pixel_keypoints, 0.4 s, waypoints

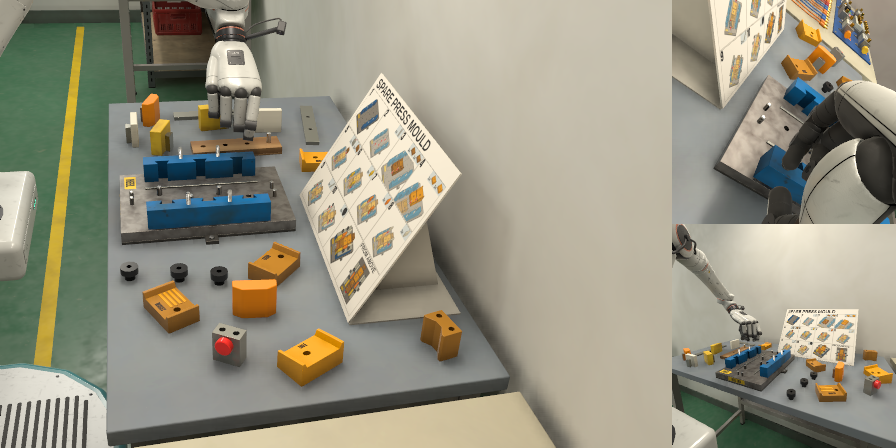R -191 -183 1558, -6 89 45, 22 45 -86, 9, tips 24 45 154, 25 89 157, 9 61 105, -14 57 94, -30 56 84. Base. Camera 750, 6 -85 -52

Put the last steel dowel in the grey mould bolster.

R427268561425343561430351560t500500500i500500499m500500500r500500499l500500500
